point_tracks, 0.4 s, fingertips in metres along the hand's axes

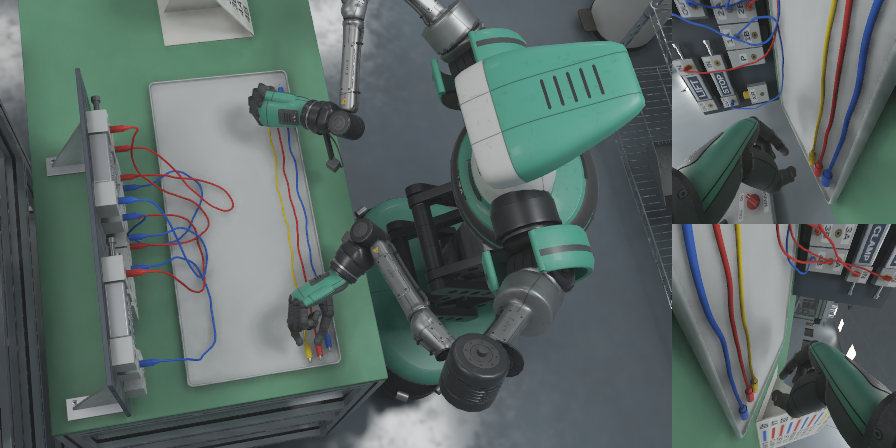R -147 -260 1740, -36 -57 74, -93 24 -27, 9, tips 15 30 124, 16 64 125, 6 44 75, -10 40 66, -21 39 60. L -51 212 1571, -4 98 19, 98 1 18, 9, tips 15 -30 124, 15 -63 125, 6 -44 74, -10 -40 66, -22 -39 59. Base. Camera 1592, 13 -36 -93
0: (281.4, 123.8, 1.650)
1: (269.9, 94.3, 1.743)
2: (256.5, 97.1, 1.736)
3 thumb: (0.015, 0.030, 0.124)
4 index: (0.016, 0.064, 0.125)
5 middle: (0.006, 0.044, 0.075)
6 ring: (-0.010, 0.040, 0.066)
7 little: (-0.021, 0.039, 0.060)
10: (309.8, 274.6, 1.548)
11: (315.3, 337.4, 1.574)
12: (299.9, 337.7, 1.569)
13 thumb: (0.015, -0.030, 0.124)
14 index: (0.015, -0.063, 0.125)
15 middle: (0.006, -0.044, 0.074)
16 ring: (-0.010, -0.040, 0.066)
17 little: (-0.022, -0.039, 0.059)
base: (0.000, 0.000, 0.000)

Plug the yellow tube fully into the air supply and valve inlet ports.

0: (282.7, 130.7, 1.679)
1: (269.8, 101.1, 1.771)
2: (256.7, 104.2, 1.763)
4 index: (0.015, 0.064, 0.125)
10: (308.5, 279.7, 1.578)
11: (313.5, 341.5, 1.603)
12: (298.4, 341.7, 1.598)
17 little: (-0.021, -0.039, 0.060)
